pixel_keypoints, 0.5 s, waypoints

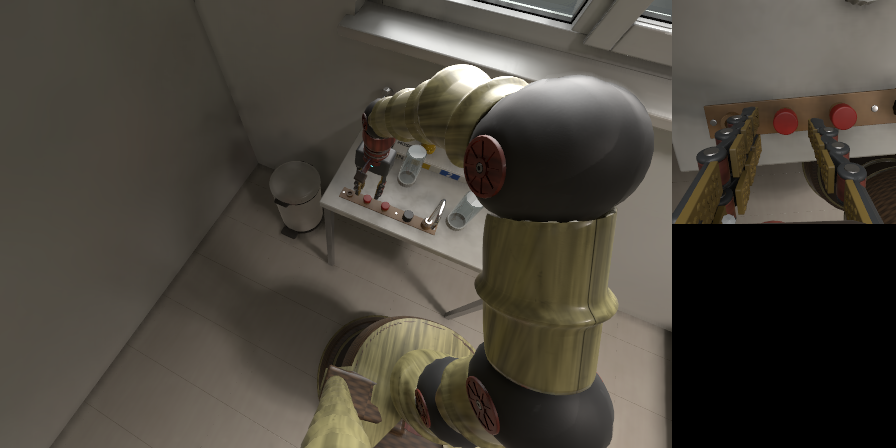R 99 -102 836, 0 43 90, 88 42 -21, 44. Base. Camera 1500, 0 -43 -90

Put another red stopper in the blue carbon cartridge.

R534422535521451530539463531 B500500500
